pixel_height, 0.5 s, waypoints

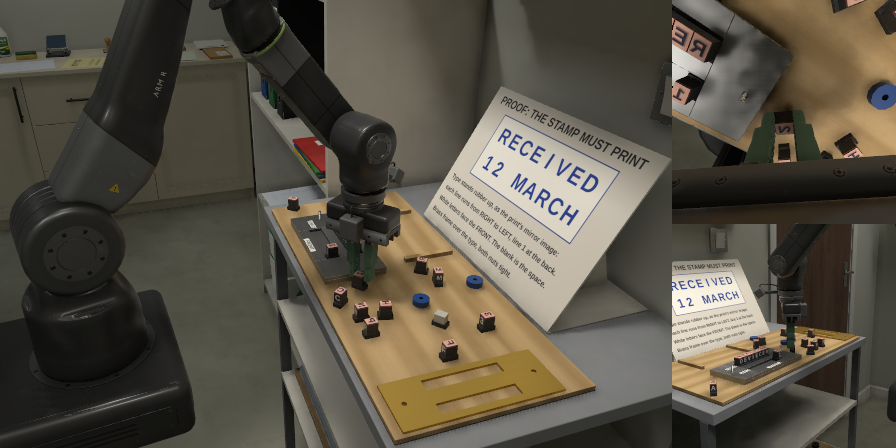R 42 511 815, 0 100 0, 84 0 -55, 17. Base. Camera 554, 0 46 89, 100 0 0

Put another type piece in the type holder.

R352239087500474500495 B500500500
